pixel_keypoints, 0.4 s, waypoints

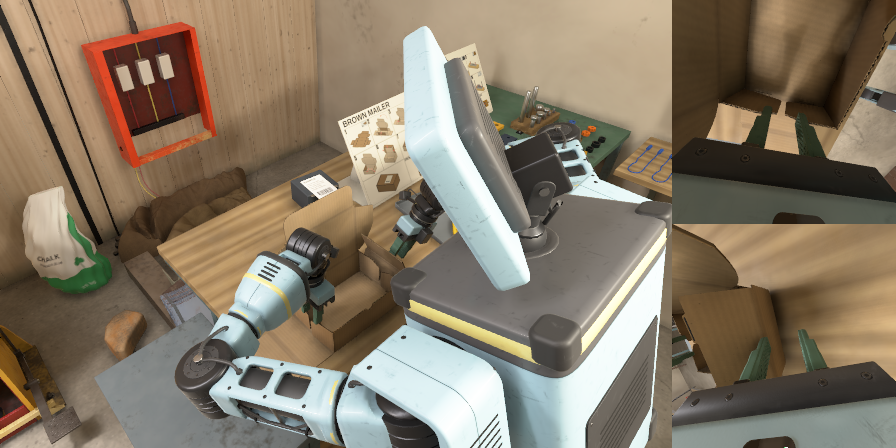R 161 80 1197, -41 76 50, 69 -10 72, 40. L -57 207 1055, -1 76 66, 67 49 -56, 34. Base. Camera 1760, -1 -77 -64

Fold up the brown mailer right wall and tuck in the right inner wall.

R577499478543550479559545485 L473585507484648504468624508 B500500500
